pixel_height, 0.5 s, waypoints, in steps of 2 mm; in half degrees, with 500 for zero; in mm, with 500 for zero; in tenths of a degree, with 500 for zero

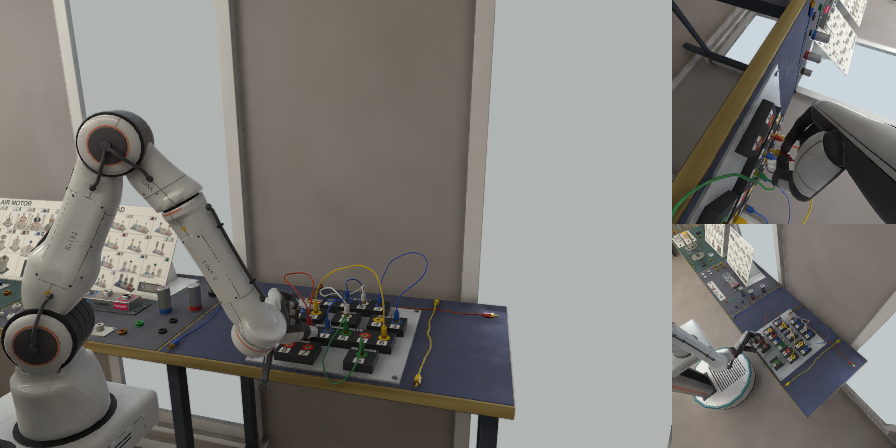R -74 549 1085, 69 37 62, -69 6 72, 0, tips 25 51 155, 26 77 157, 10 65 89, -14 62 79, -31 60 72. Base. Camera 1477, -1 26 97, 100 2 0

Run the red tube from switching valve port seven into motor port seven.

R308333456499500497501t501509496i501493496m500500500r500500499l500500500 B500500500
